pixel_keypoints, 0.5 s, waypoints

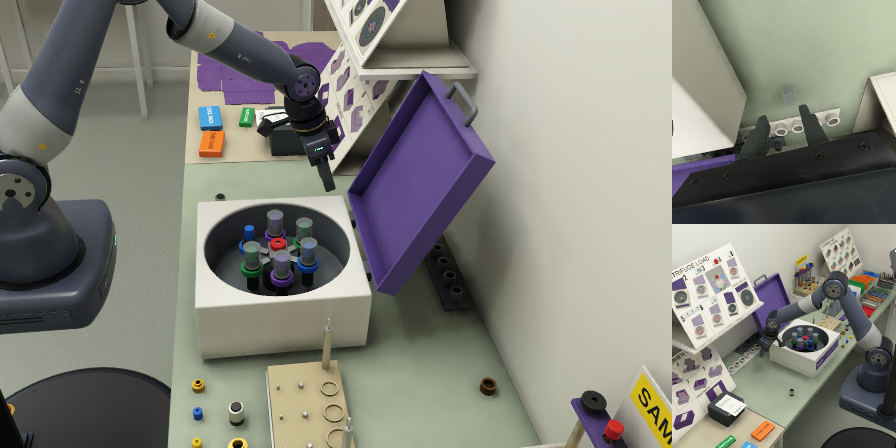R -19 -92 1224, 23 73 65, -23 -60 76, 42. Base. Camera 792, 6 -79 -61

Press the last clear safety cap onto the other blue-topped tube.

R485380535501465533494439532 B500500500
